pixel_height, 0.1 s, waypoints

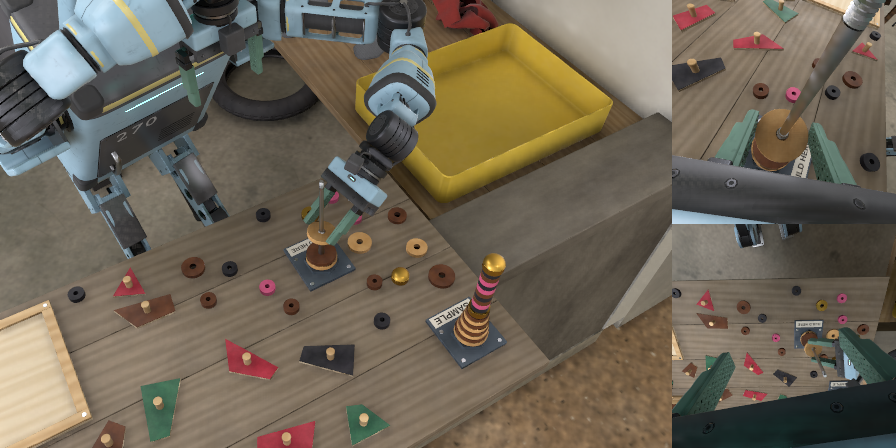R -166 659 819, 0 100 0, 74 0 67, 110. L -14 925 734, -59 61 -53, -66 0 75, 52. Base. Camera 1033, 1 78 63, 100 -1 0

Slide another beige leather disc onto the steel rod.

R225080374 L321230101501500499491 B500501500
